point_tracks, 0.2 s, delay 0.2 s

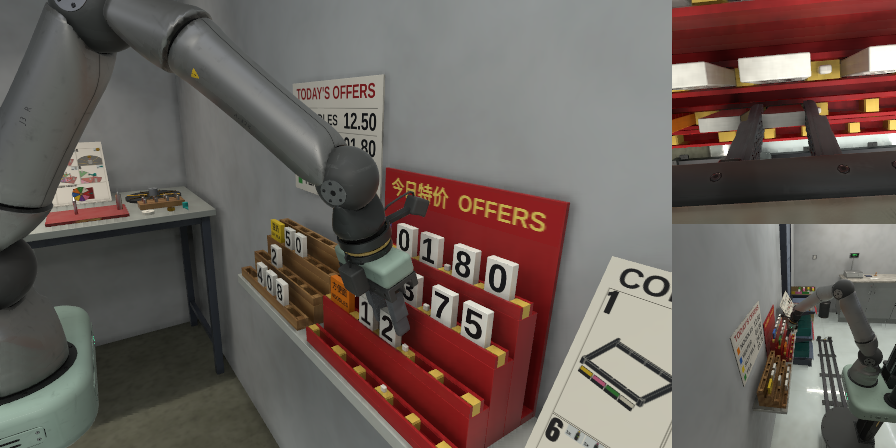R 79 135 576, 29 85 44, 53 24 -81, 35. Base. Camera 408, 0 -96 -28
0: (368.2, 248.8, 0.523)
1: (377.9, 309.5, 0.598)
2: (402.6, 325.9, 0.554)
base: (0.000, 0.000, 0.000)

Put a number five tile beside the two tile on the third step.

0: (368.4, 243.8, 0.522)
1: (374.9, 303.3, 0.603)
2: (406.4, 323.9, 0.546)
